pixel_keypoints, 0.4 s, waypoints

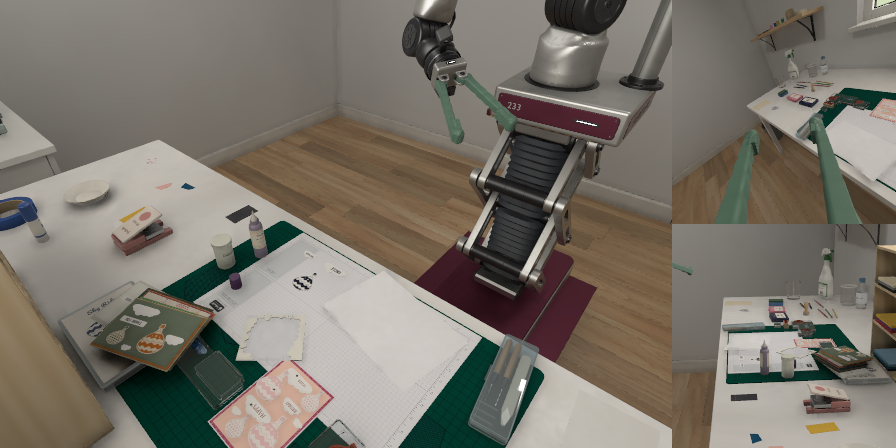R 246 -160 673, 25 81 -53, -97 24 -9, 77. Camera 557, -2 -80 -59

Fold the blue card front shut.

R616325454656409467602420497
